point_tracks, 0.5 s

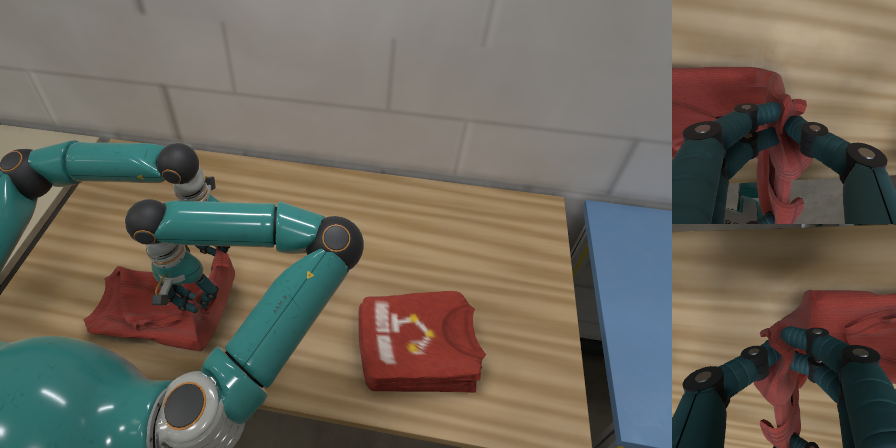R -265 151 1040, 15 66 74, -98 -1 20, 0, tips 0 -9 144, 12 6 144, -12 8 144. L -243 47 1129, 15 66 74, 98 0 -21, 1, tips 0 9 143, 12 -9 145, -12 -9 144. Base. Camera 1049, -1 -65 -76
0: (174.3, 263.9, 0.951)
1: (202.0, 301.7, 1.038)
2: (192.3, 301.3, 1.042)
3: (0.000, -0.009, 0.144)
4: (0.012, 0.006, 0.144)
5: (-0.012, 0.008, 0.144)
10: (199.1, 206.6, 1.040)
11: (223.3, 245.7, 1.127)
12: (213.9, 245.6, 1.131)
13: (0.000, 0.009, 0.143)
14: (0.012, -0.009, 0.145)
15: (-0.012, -0.009, 0.144)
base: (0.000, 0.000, 0.000)

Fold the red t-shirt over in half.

0: (133.5, 253.3, 0.939)
1: (171.7, 292.1, 1.021)
2: (162.3, 292.5, 1.027)
3: (0.000, 0.015, 0.130)
4: (0.012, -0.009, 0.137)
5: (-0.012, -0.010, 0.136)
10: (162.5, 195.7, 1.028)
11: (195.3, 235.6, 1.111)
12: (186.7, 236.2, 1.116)
13: (0.000, -0.012, 0.130)
14: (0.012, 0.008, 0.136)
15: (-0.012, 0.008, 0.136)
